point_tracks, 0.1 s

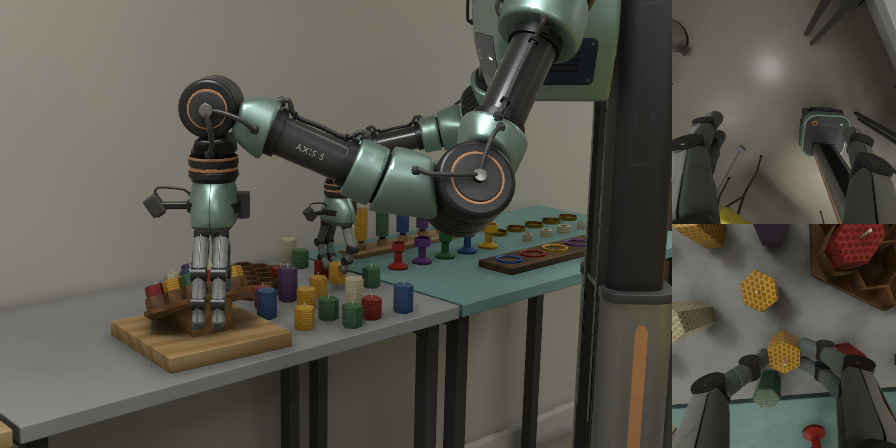R 4 85 2157, 0 98 22, -61 -18 77, 28, tips 0 -22 145, 12 23 146, -12 22 146. L -146 91 1240, 0 98 22, 2 -22 98, 126, tips 0 75 145, 12 -74 147, -12 -74 147. Base. Camera 608, 1 -98 -22
0: (336.9, 207.5, 2.130)
1: (343.6, 265.2, 2.138)
2: (329.8, 260.6, 2.175)
3: (0.000, -0.022, 0.145)
4: (0.012, 0.023, 0.146)
5: (-0.012, 0.022, 0.146)
10: (213.4, 200.8, 1.214)
11: (223.2, 280.9, 1.311)
12: (207.2, 315.7, 1.168)
13: (0.000, 0.075, 0.145)
14: (0.012, -0.074, 0.147)
15: (-0.012, -0.074, 0.147)
base: (0.000, 0.000, 0.000)

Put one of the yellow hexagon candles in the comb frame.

0: (320.9, 193.2, 2.116)
1: (326.4, 250.5, 2.131)
2: (315.5, 247.7, 2.154)
3: (0.000, -0.006, 0.139)
4: (0.012, 0.008, 0.141)
5: (-0.012, 0.007, 0.141)
10: (213.3, 201.0, 1.213)
11: (223.0, 281.0, 1.311)
12: (207.0, 315.9, 1.168)
